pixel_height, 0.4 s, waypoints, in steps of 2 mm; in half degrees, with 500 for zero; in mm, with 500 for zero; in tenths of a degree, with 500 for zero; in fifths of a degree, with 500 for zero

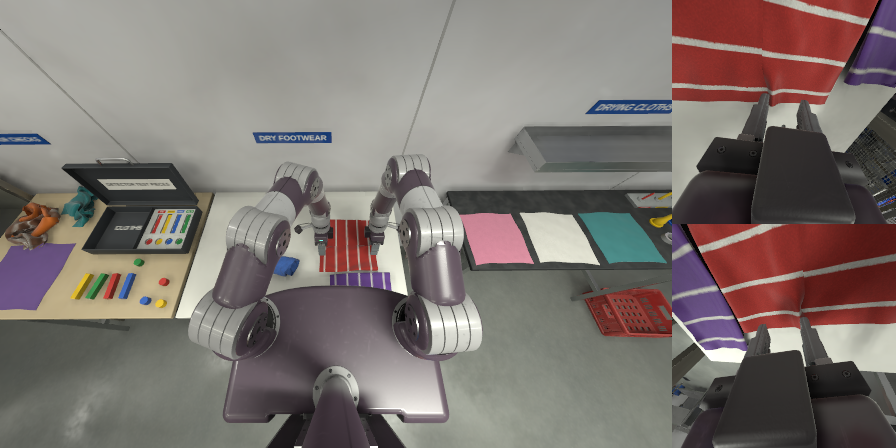R 158 873 387, 0 97 -24, 1 24 97, 45. L -58 875 384, -1 97 -25, -1 -25 -97, 42. Base. Head 0 60. Camera 1775, 0 87 50, 100 0 0

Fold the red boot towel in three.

R373233469515500500495 L322234468515500500497 B500500500
